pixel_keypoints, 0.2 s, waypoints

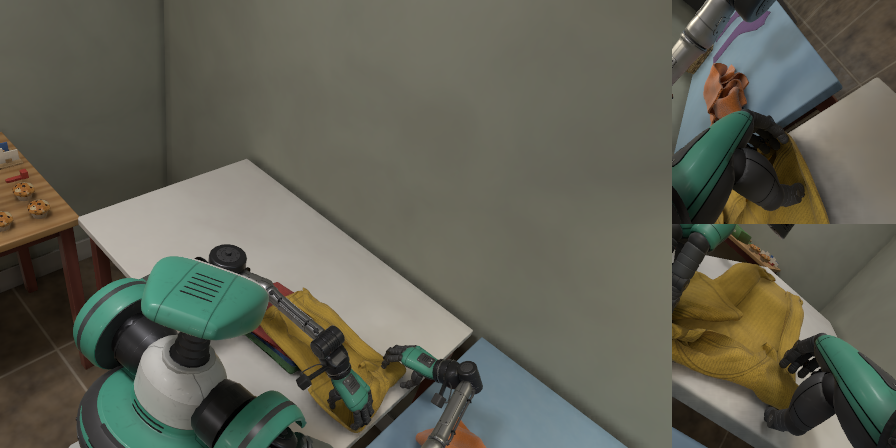R 158 404 1434, -46 53 71, -65 -75 14, 55, tips 15 12 124, 21 81 125, 4 82 125, -13 82 121, -28 84 109. L 20 469 1315, -16 69 70, -77 -54 35, 55, tips 15 -12 124, 21 -82 125, 4 -82 126, -13 -82 122, -27 -84 109. Base. Camera 1197, 18 -77 -61

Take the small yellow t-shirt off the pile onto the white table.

R583679487568721487547685488t501499500i500501501m500500500r500500500l500498500 L515722481495744482519774481t500500500i500501500m500500500r500500500l500501500 B500500500
